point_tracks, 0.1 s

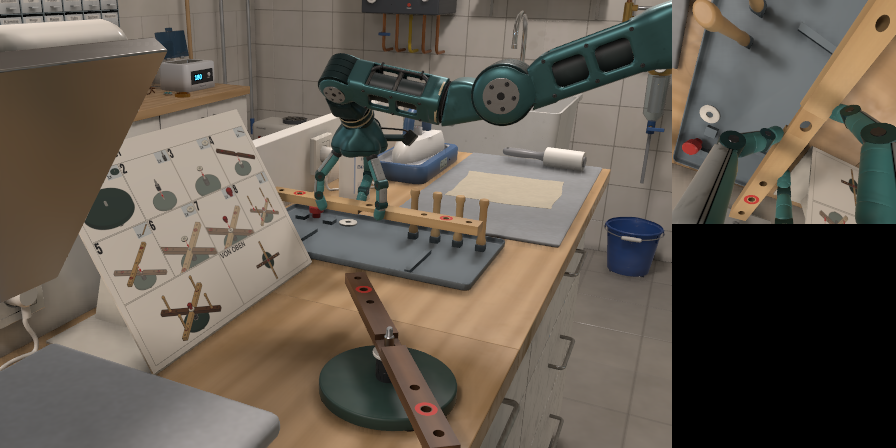R 40 -40 1266, -1 94 34, -46 29 -84, 75, tips 0 -10 150, 56 32 153, -56 32 153. Base. Camera 481, 1 -94 -33
0: (358.5, 136.5, 1.226)
1: (368.0, 194.2, 1.306)
2: (345.3, 208.2, 1.226)
3: (0.000, -0.010, 0.150)
4: (0.056, 0.032, 0.153)
5: (-0.056, 0.032, 0.153)
base: (0.000, 0.000, 0.000)

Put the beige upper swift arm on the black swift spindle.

0: (358.8, 127.0, 1.221)
1: (366.8, 186.5, 1.295)
2: (347.6, 197.8, 1.228)
3: (0.000, 0.002, 0.144)
4: (0.051, 0.029, 0.154)
5: (-0.050, 0.029, 0.154)
